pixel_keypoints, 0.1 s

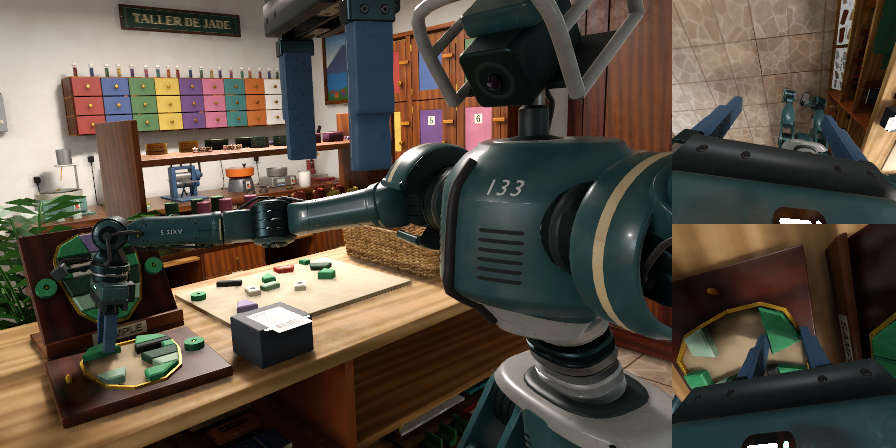R -439 224 1021, -9 99 10, -56 -13 82, 44. L -4 -50 338, 5 98 19, -36 -16 92, 110. Base. Camera 438, -5 -98 -19

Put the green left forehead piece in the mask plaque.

R274585501275683505269670497 L483108500 B500500500
